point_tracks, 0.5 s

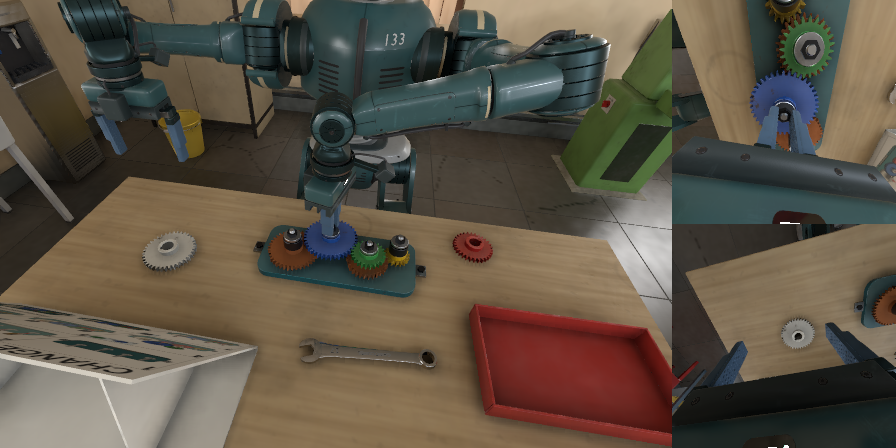R -334 -134 586, -3 72 70, 99 13 -9, 110. L -10 1 608, -3 71 70, -40 63 -66, 17. Base. Camera 502, 3 -72 -69
0: (121.3, 80.7, 0.503)
1: (116.1, 144.8, 0.592)
2: (183.8, 152.7, 0.581)
10: (331.2, 170.4, 0.524)
11: (325.5, 229.9, 0.596)
12: (333.6, 217.4, 0.620)
base: (0.000, 0.000, 0.000)

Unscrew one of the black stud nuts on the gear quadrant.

0: (121.2, 80.8, 0.502)
1: (116.1, 144.9, 0.592)
2: (183.8, 152.8, 0.580)
10: (331.0, 170.6, 0.524)
11: (325.0, 231.5, 0.593)
12: (334.5, 216.7, 0.622)
